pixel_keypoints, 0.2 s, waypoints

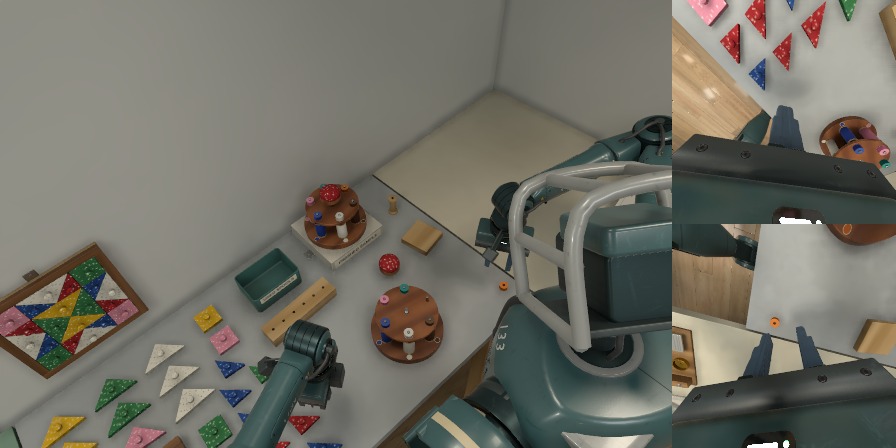R 368 88 1141, 12 63 77, -93 -20 31, 34. L -21 320 952, 11 64 76, 20 -77 61, 0. Base. Camera 1089, -12 -63 -77

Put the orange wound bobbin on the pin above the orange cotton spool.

R675521530680571528656563528 L479710500489740502487759498 B500500500
